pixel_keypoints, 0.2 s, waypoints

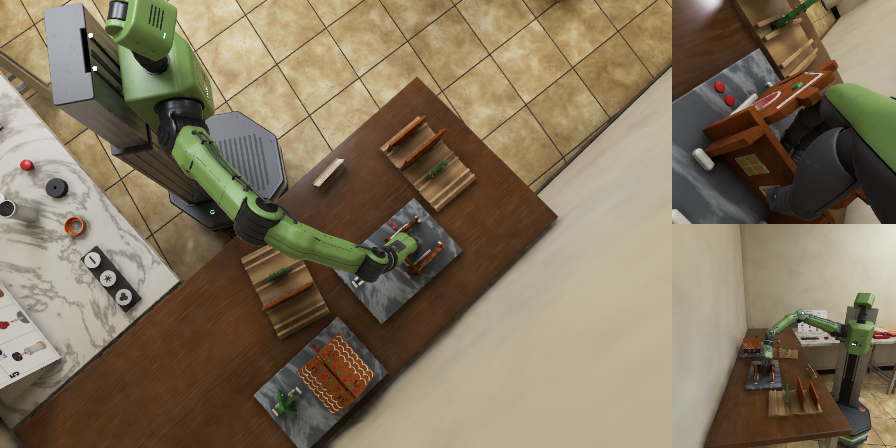R 184 89 1327, 23 40 89, 65 -74 17, 26, tips 13 30 124, 21 72 125, 4 70 125, -12 70 122. Base. Camera 1397, 0 -16 -99

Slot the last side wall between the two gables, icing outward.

R559521490560551493568536491t500500500i500501500m500500500r500501500 B500500500
